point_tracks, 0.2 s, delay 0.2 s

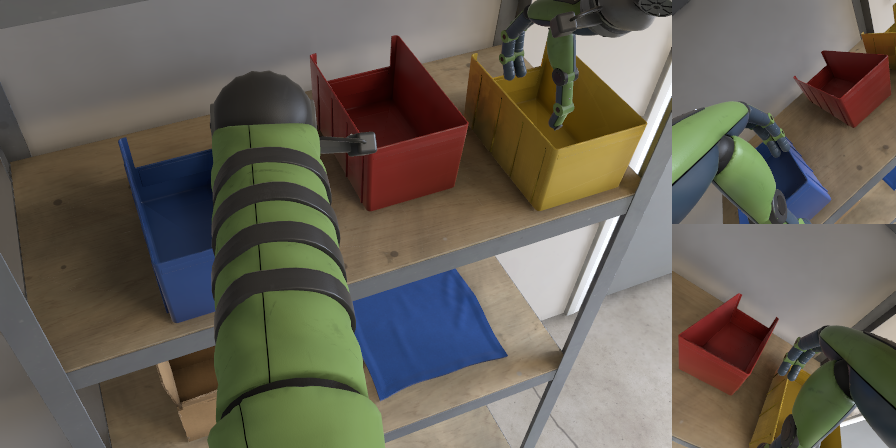R 244 -162 881, -2 63 78, -36 -73 58, 80, tips 15 -9 144, 23 86 144, 6 87 144. L -67 -27 781, -6 60 80, 13 80 -59, 80, tips 15 8 144, 23 -86 144, 6 -87 144. Camera 761, 0 -67 -74
0: (559.9, 6.8, 0.788)
1: (555.9, 117.2, 0.852)
2: (513.1, 66.2, 0.910)
3: (0.015, -0.009, 0.144)
4: (0.023, 0.086, 0.144)
5: (0.006, 0.087, 0.144)
10: (272.1, 119.7, 0.686)
11: (277.4, 235.4, 0.752)
12: (269.7, 164.3, 0.811)
13: (0.015, 0.008, 0.144)
14: (0.023, -0.086, 0.144)
15: (0.006, -0.087, 0.144)

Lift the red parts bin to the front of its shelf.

0: (541.7, 18.9, 0.797)
1: (528.8, 116.2, 0.878)
2: (499.7, 74.8, 0.916)
3: (0.015, 0.000, 0.145)
4: (0.023, 0.067, 0.144)
5: (0.006, 0.068, 0.144)
10: (294.7, 98.5, 0.729)
11: (281.9, 189.0, 0.817)
12: (296.3, 137.2, 0.852)
13: (0.015, 0.000, 0.145)
14: (0.023, -0.067, 0.144)
15: (0.006, -0.067, 0.144)
